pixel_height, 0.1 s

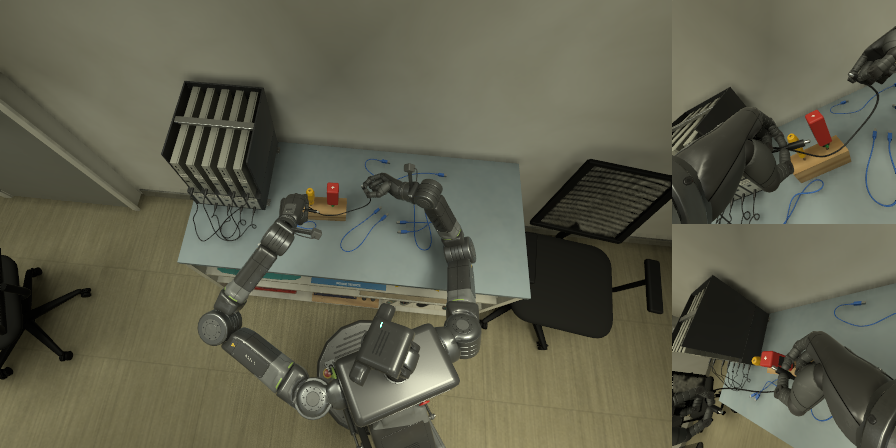R 94 1073 527, -92 35 -20, -2 44 90, 0, tips 18 36 106, 19 55 108, 7 45 63, -10 42 56, -22 42 51. L -87 1073 459, 23 93 27, -3 29 -96, 0, tips 18 -36 106, 19 -51 107, 6 -45 63, -11 -43 56, -22 -42 51. Base. Camera 1354, 1 93 36, 100 -1 0

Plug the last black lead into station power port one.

R362189281t502512494i503489492m500500500r500500500l501500500 L307208282t501488494i502511493m500500500r500500500l500500500 B500502498
